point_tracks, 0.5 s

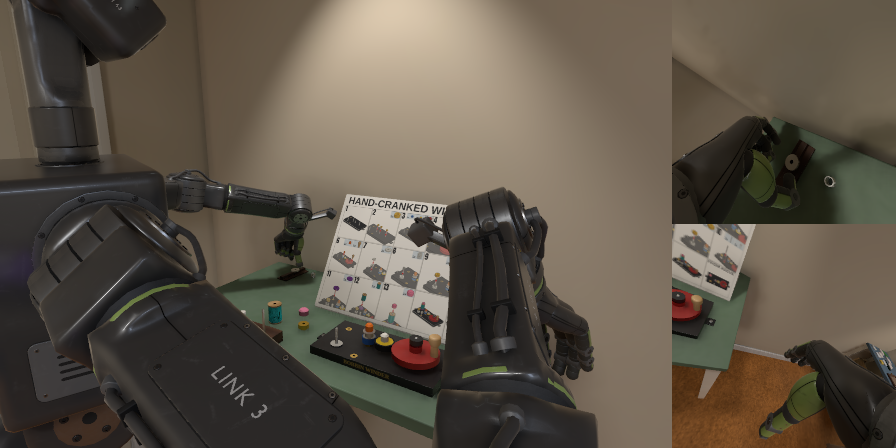R 216 178 499, 0 97 24, 84 -13 52, 96, tips 15 -12 123, 21 106 124, 4 106 125, -13 107 122, -28 104 102. L -125 123 1291, 0 97 24, 40 22 -89, 29, tips 16 -16 107, 16 -78 107, 6 -44 74, -10 -40 66, -21 -39 59. Base. Camera 1264, -1 -97 -24
0: (531.2, 279.0, 0.470)
1: (487.4, 392.1, 0.469)
2: (548.8, 360.5, 0.529)
3: (0.015, -0.012, 0.123)
4: (0.021, 0.106, 0.124)
5: (0.004, 0.106, 0.125)
6: (-0.013, 0.107, 0.122)
7: (-0.028, 0.104, 0.102)
10: (292.5, 225.3, 1.262)
11: (296.3, 266.3, 1.269)
12: (291.1, 261.3, 1.313)
13: (0.016, -0.016, 0.107)
14: (0.016, -0.078, 0.107)
15: (0.006, -0.044, 0.074)
16: (-0.010, -0.040, 0.066)
17: (-0.021, -0.039, 0.059)
base: (0.000, 0.000, 0.000)

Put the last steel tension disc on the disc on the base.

0: (531.1, 279.0, 0.470)
1: (487.3, 392.1, 0.469)
2: (548.7, 360.5, 0.529)
10: (292.9, 233.6, 1.268)
11: (296.6, 274.3, 1.275)
12: (291.5, 269.1, 1.319)
13: (0.016, -0.016, 0.106)
14: (0.016, -0.079, 0.107)
